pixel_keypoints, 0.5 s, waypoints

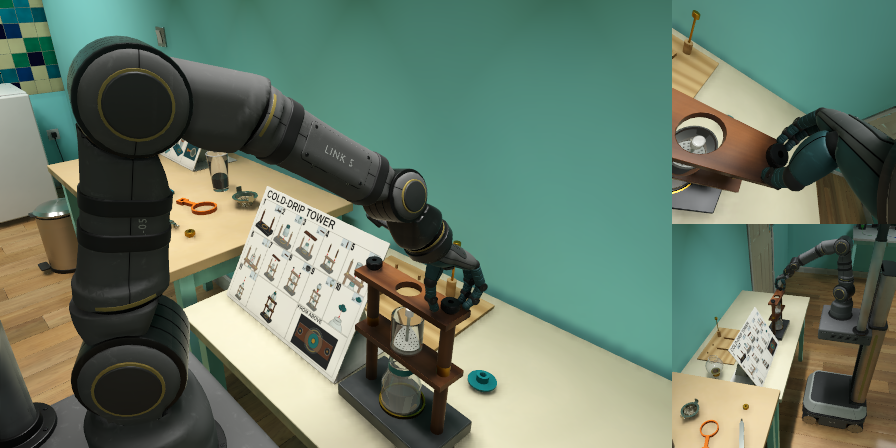R 167 115 706, -1 90 43, 95 -13 28, 35, tips 13 16 104, 18 63 105, 4 63 105. Base. Camera 708, -1 -90 -44

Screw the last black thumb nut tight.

R622505498606629479619601517t500501500i500500500m500500500 B501501500
